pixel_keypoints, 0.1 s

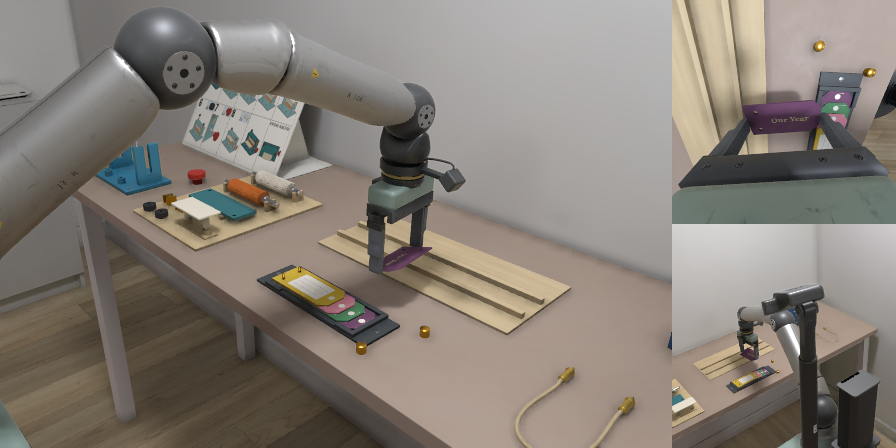R 95 43 950, -2 91 42, -63 31 -71, 101. Base. Camera 1315, 0 -91 -42

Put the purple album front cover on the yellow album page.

R550433507555522509529563495 B500500500
